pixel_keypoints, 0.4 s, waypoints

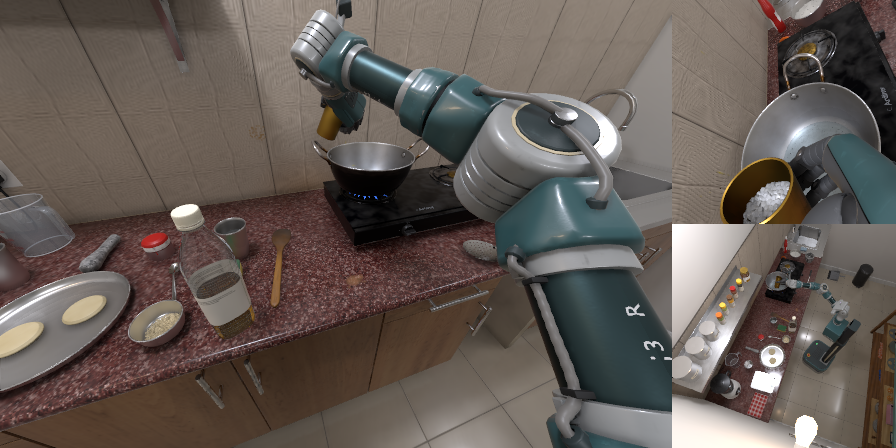R 4 -288 567, -35 -16 92, 89 26 38, 50, tips 14 11 124, 21 76 126, 4 77 126, -13 75 122, -28 70 109. Base. Head 2 35. Camera 1295, 0 -82 -58

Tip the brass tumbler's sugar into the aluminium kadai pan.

R536309592503314566517338563t504540490i499478495m501485496r500495499l500500500 B500500500
